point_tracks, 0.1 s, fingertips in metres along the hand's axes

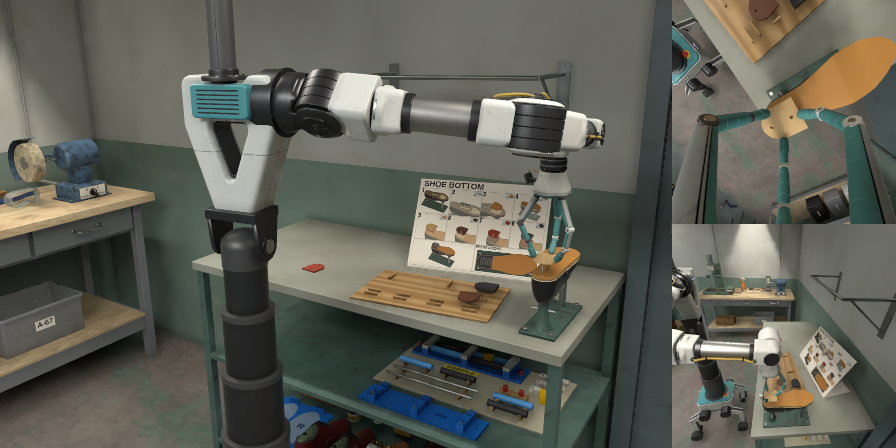R 508 71 1499, 3 96 27, 99 0 -11, 48, tips 0 -31 199, 25 15 199, -27 16 199. Base. Camera 1501, -3 -96 -27
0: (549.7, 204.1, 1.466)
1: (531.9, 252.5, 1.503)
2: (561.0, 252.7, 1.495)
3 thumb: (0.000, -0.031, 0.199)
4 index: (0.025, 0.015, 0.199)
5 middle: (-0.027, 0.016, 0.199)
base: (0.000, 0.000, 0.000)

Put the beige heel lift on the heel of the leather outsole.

0: (549.4, 205.8, 1.468)
1: (534.7, 254.1, 1.504)
2: (557.6, 254.3, 1.498)
3 thumb: (0.000, -0.020, 0.197)
4 index: (0.010, 0.006, 0.195)
5 middle: (-0.013, 0.008, 0.195)
